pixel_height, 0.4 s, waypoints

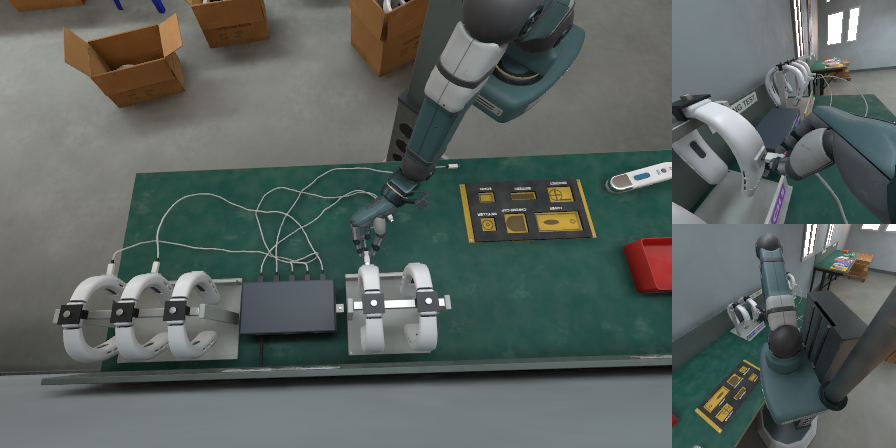R 47 808 211, -2 63 -77, -100 -5 -2, 1, tips 15 35 124, 16 57 127, 7 45 63. Base. Camera 989, -3 94 33, 100 3 0

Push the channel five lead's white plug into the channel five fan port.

R365252181500500500499t504526489i505472487m500499500 B500500500
